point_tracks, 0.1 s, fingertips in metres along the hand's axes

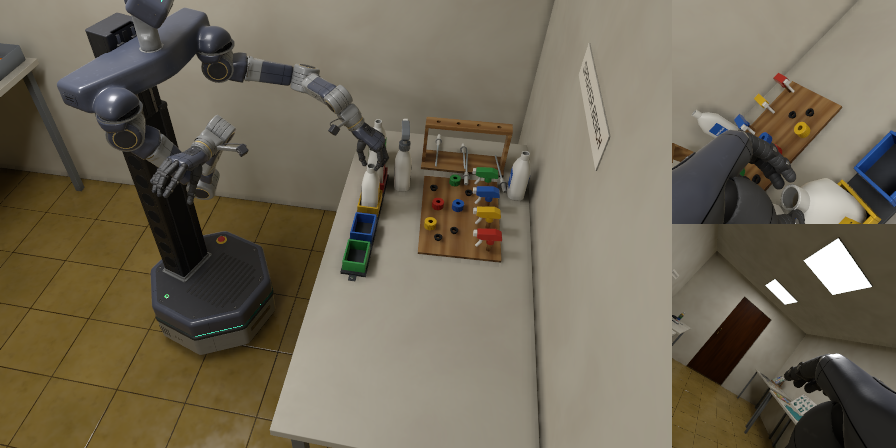R -403 -70 1418, -31 95 -3, -29 -12 -95, 96, tips 15 -12 123, 21 106 124, 4 106 125, -13 107 122, -28 104 102. L 113 -193 1792, 4 71 70, -92 -26 31, 28, tips 15 -25 124, 24 -67 126, 6 -68 126, -10 -43 56, -22 -41 51. Base. Camera 1331, -3 -71 -71
0: (191.9, 150.9, 1.422)
1: (189.4, 199.2, 1.473)
2: (163.8, 191.5, 1.363)
3 thumb: (0.015, -0.012, 0.123)
4 index: (0.021, 0.106, 0.124)
5 middle: (0.004, 0.106, 0.125)
6 ring: (-0.013, 0.107, 0.122)
7 little: (-0.028, 0.104, 0.102)
10: (370.4, 132.4, 1.707)
11: (363.3, 161.5, 1.799)
12: (377.2, 164.8, 1.784)
13 thumb: (0.015, -0.025, 0.124)
14 index: (0.024, -0.067, 0.126)
15 middle: (0.006, -0.068, 0.126)
16 ring: (-0.010, -0.043, 0.056)
17 little: (-0.022, -0.041, 0.051)
base: (0.000, 0.000, 0.000)

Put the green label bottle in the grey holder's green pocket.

0: (191.8, 150.8, 1.422)
1: (189.3, 199.1, 1.473)
2: (163.7, 191.4, 1.363)
10: (371.1, 124.9, 1.697)
11: (362.3, 154.1, 1.791)
12: (379.3, 158.2, 1.772)
13 thumb: (0.015, -0.020, 0.124)
14 index: (0.024, -0.073, 0.126)
15 middle: (0.006, -0.073, 0.125)
16 ring: (-0.010, -0.042, 0.059)
17 little: (-0.022, -0.040, 0.054)
